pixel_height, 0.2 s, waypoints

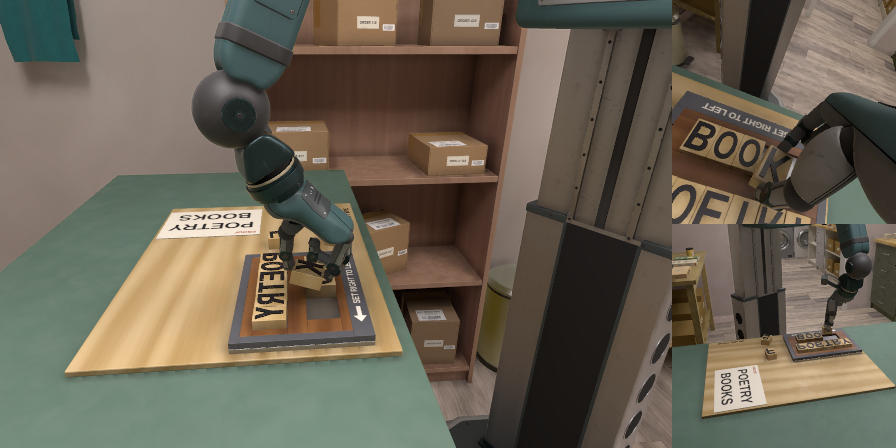R -31 284 515, -19 93 30, 97 23 -10, 25, tips 15 17 124, 15 70 125, 6 44 66. Base. Camera 359, 0 39 92, 100 0 0

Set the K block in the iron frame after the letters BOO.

R320269071494483489485t500506499i501495499m500500500 B500500500
